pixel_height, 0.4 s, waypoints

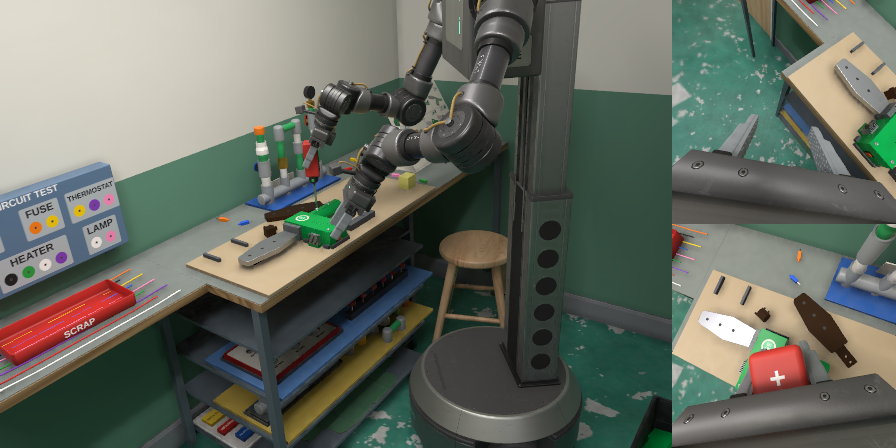R -134 570 1735, -48 88 3, 6 0 100, 42. L -51 609 1327, -58 81 -2, -2 0 100, 69. Base. Camera 797, -3 41 91, 100 8 0

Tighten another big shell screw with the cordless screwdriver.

R307163217500502500490 L334226188500500500500 B500500500
